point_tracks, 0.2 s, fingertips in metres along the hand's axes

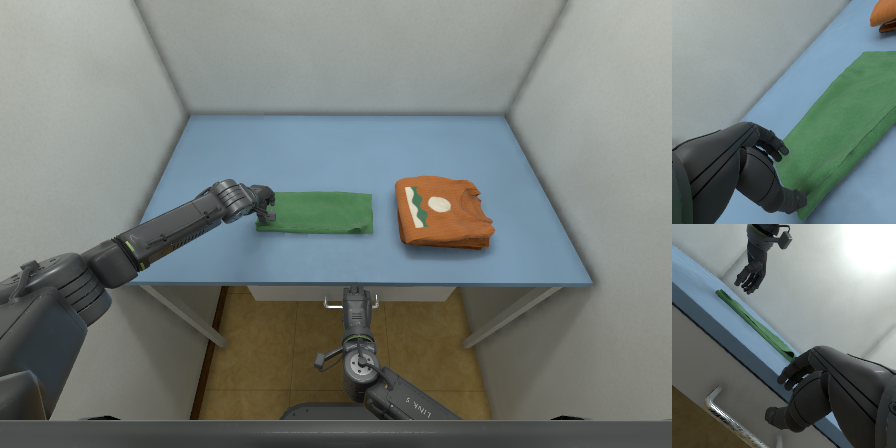R 32 190 719, 0 8 100, 0 -100 8, 31, tips 12 18 105, 17 61 106, 3 61 105, -10 62 103, -23 63 92. L -183 -33 793, 1 52 85, -16 84 -51, 47, tips 12 -9 105, 18 -69 105, 4 -69 105, -11 -69 102, -23 -71 92. Base. Head 0 54. Camera 1499, 0 -58 -82
0: (350.8, 312.5, 0.599)
1: (348.1, 312.3, 0.717)
2: (348.0, 291.0, 0.721)
3 thumb: (0.012, 0.018, 0.105)
4 index: (0.017, 0.061, 0.106)
5 middle: (0.003, 0.061, 0.105)
6 ring: (-0.010, 0.062, 0.103)
7 little: (-0.023, 0.063, 0.092)
10: (255.6, 181.7, 0.691)
11: (262.7, 221.0, 0.776)
12: (269.7, 200.4, 0.810)
13 thumb: (0.012, -0.009, 0.105)
14 index: (0.018, -0.069, 0.105)
15 middle: (0.004, -0.069, 0.105)
16 ring: (-0.011, -0.069, 0.102)
17 little: (-0.023, -0.071, 0.092)
base: (0.000, 0.000, 0.000)
head: (0.000, 0.951)

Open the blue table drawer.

0: (349.9, 318.7, 0.624)
1: (347.5, 317.9, 0.741)
2: (347.4, 297.3, 0.746)
3 thumb: (0.013, 0.018, 0.105)
10: (257.5, 182.5, 0.693)
11: (264.6, 221.4, 0.779)
12: (271.6, 200.7, 0.813)
13 thumb: (0.013, -0.009, 0.105)
16 ring: (-0.011, -0.070, 0.102)
